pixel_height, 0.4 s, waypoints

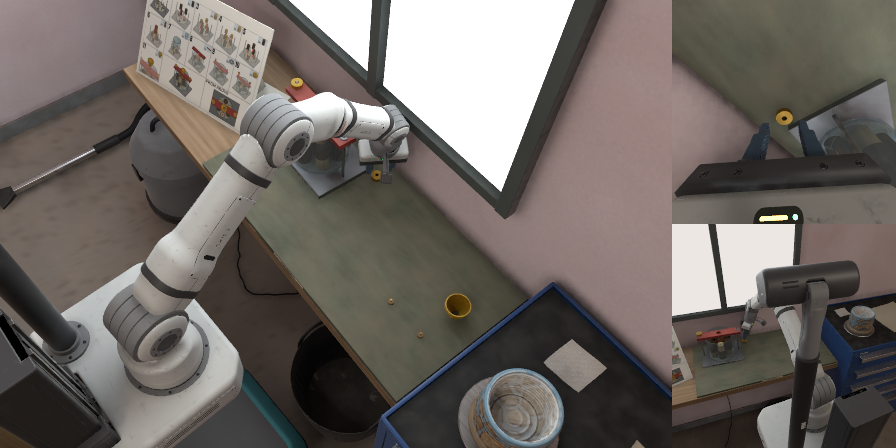R 112 1215 955, -3 97 25, -99 0 -10, 41. Base. Camera 1285, 0 84 55, 100 0 0

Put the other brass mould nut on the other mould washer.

R376174028500500500500 B500500500
